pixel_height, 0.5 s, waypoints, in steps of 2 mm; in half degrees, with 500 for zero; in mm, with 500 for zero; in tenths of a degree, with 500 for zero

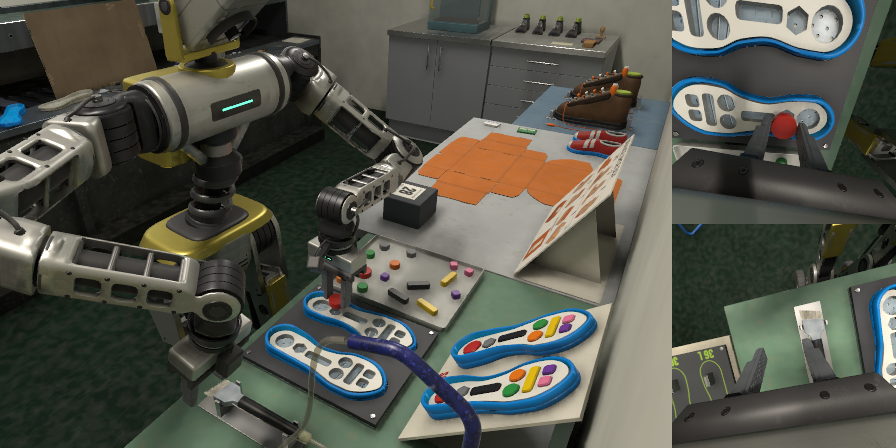R -198 585 529, -25 96 16, 55 0 84, 50. L -3 646 808, 0 100 0, -76 0 65, 34. Base. Camera 1512, 0 51 86, 100 1 0

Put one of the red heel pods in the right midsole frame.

R204383463 L290321431500486500494 B500500500
